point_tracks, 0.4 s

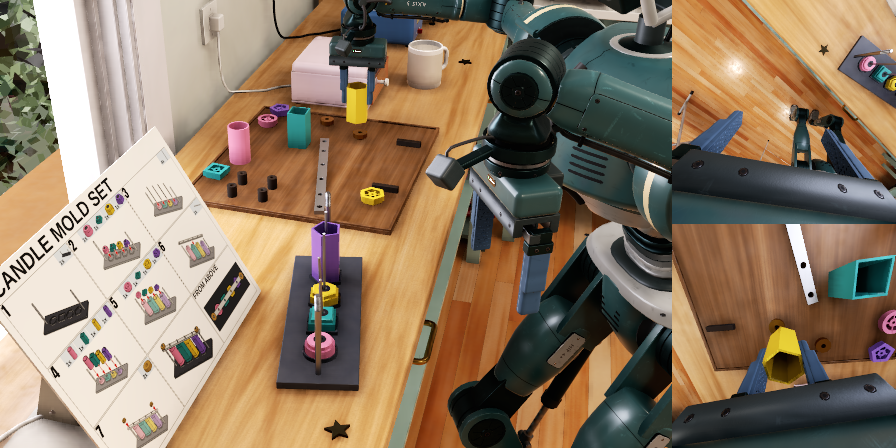R 44 -261 1782, -1 86 52, -99 -8 12, 40. L 174 46 899, 0 86 51, -25 -50 83, 110. Base. Camera 786, 0 -86 -51
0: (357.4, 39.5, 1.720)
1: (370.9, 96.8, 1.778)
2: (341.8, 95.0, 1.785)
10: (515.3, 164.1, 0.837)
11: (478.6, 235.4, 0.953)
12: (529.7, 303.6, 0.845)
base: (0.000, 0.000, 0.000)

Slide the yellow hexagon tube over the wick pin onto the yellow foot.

0: (352.8, 43.1, 1.607)
1: (364.3, 104.0, 1.666)
2: (339.2, 102.6, 1.671)
10: (515.1, 164.8, 0.837)
11: (478.4, 235.9, 0.953)
12: (529.5, 304.2, 0.845)
